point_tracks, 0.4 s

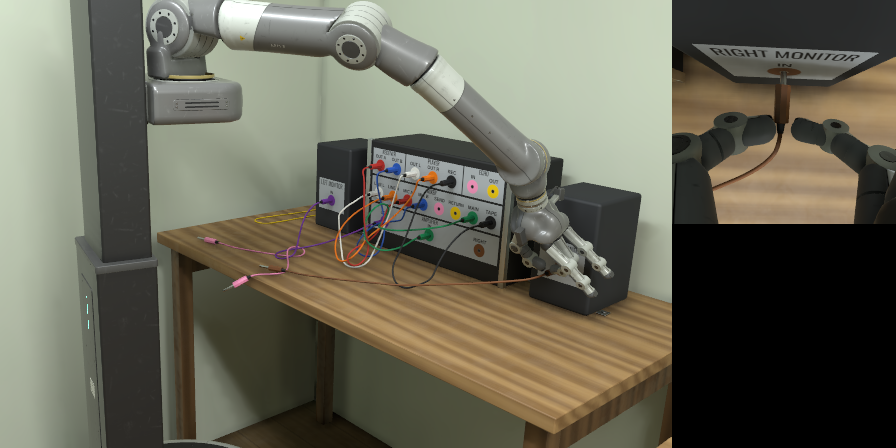R 453 97 1579, 33 78 53, 65 22 -73, 12, tips 0 -19 158, 30 120 161, 0 16 160, -30 119 162. Camera 599, 3 -96 -27
0: (537.2, 224.7, 1.515)
1: (541.0, 266.8, 1.590)
2: (554.1, 270.8, 1.567)
3: (0.000, -0.019, 0.158)
4: (0.030, 0.120, 0.161)
5: (0.000, 0.016, 0.160)
6: (-0.030, 0.119, 0.162)

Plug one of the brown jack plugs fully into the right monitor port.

0: (528.2, 234.5, 1.500)
1: (535.3, 273.0, 1.580)
2: (548.1, 277.0, 1.558)
3: (0.000, -0.019, 0.159)
4: (0.030, 0.124, 0.158)
6: (-0.030, 0.125, 0.158)
